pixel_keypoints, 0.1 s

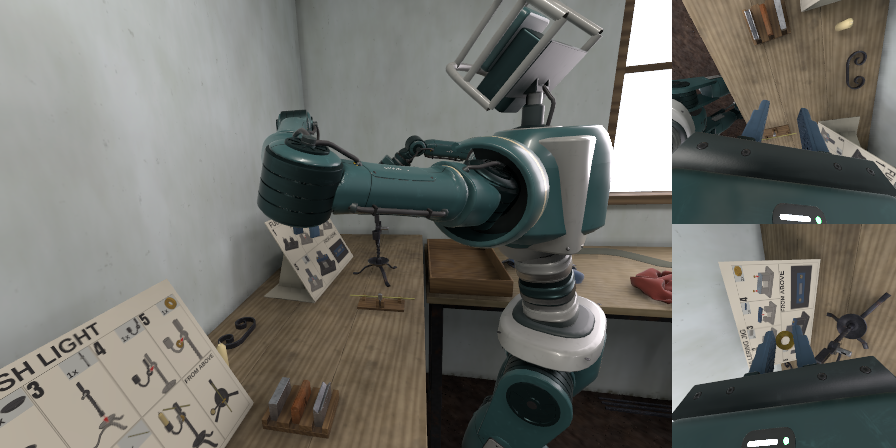R 149 -130 1195, -62 69 38, 77 63 11, 25. L -63 12 672, 8 97 24, -74 -11 66, 40. Base. Camera 498, -7 -97 -25

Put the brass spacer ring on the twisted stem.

R564411492539444494543450489 B500500500
